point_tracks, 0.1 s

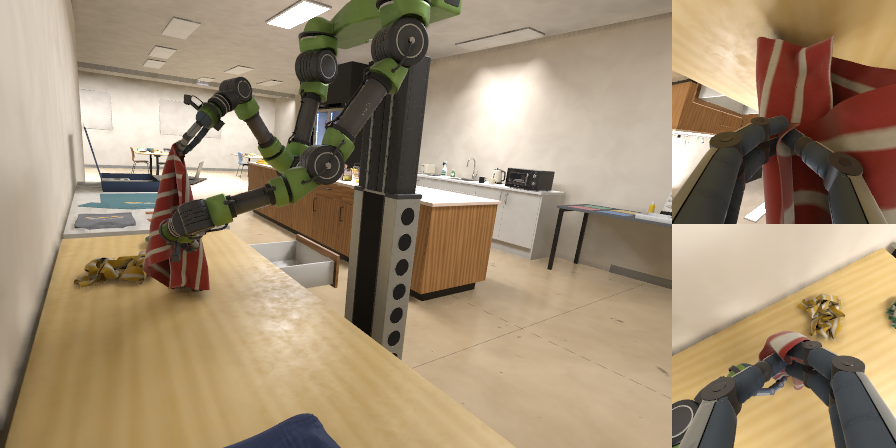R -444 -223 1068, -67 74 8, -13 -22 97, 0, tips 0 -5 143, 12 8 146, -12 7 146. L -445 65 1101, -15 38 91, -99 -5 -14, 0, tips 0 5 145, 12 -4 146, -12 -3 147. Base. Camera 1309, 7 -98 -21
0: (208.3, 114.3, 1.059)
1: (180.9, 146.1, 1.059)
2: (182.7, 146.0, 1.078)
3: (0.000, -0.005, 0.143)
4: (0.012, 0.008, 0.146)
5: (-0.012, 0.007, 0.146)
10: (176.2, 230.1, 0.992)
11: (182.5, 244.7, 1.100)
12: (189.5, 244.9, 1.103)
13: (0.000, 0.005, 0.145)
14: (0.012, -0.004, 0.146)
15: (-0.012, -0.003, 0.147)
base: (0.000, 0.000, 0.000)

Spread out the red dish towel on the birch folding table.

0: (208.4, 114.3, 1.059)
1: (180.9, 146.0, 1.059)
2: (182.8, 145.9, 1.078)
3: (0.000, 0.002, 0.140)
4: (0.012, 0.000, 0.143)
5: (-0.012, 0.000, 0.143)
10: (176.1, 230.1, 0.992)
11: (182.3, 244.6, 1.100)
12: (189.5, 244.9, 1.103)
13: (0.000, -0.023, 0.127)
14: (0.012, 0.017, 0.134)
15: (-0.012, 0.019, 0.134)
